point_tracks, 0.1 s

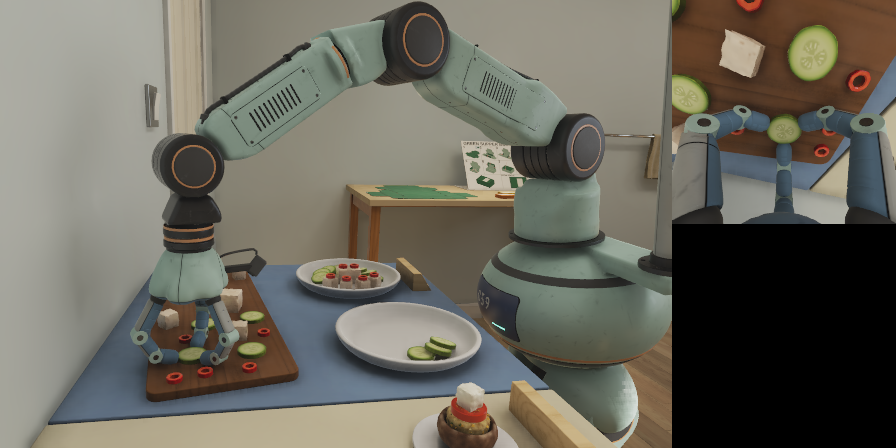R -187 175 604, -4 98 19, 2 20 -98, 33, tips 0 -25 132, 22 12 131, -21 12 132. Base. Camera 309, 3 -98 -20
0: (188.9, 269.1, 0.581)
1: (196.5, 348.5, 0.630)
2: (184.9, 368.2, 0.578)
3: (0.000, -0.025, 0.132)
4: (0.022, 0.012, 0.131)
5: (-0.021, 0.012, 0.132)
base: (0.000, 0.000, 0.000)

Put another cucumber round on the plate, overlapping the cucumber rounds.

0: (188.7, 267.2, 0.580)
1: (194.9, 349.3, 0.622)
2: (186.5, 363.4, 0.585)
3: (0.000, -0.023, 0.131)
4: (0.017, 0.010, 0.130)
5: (-0.018, 0.010, 0.130)
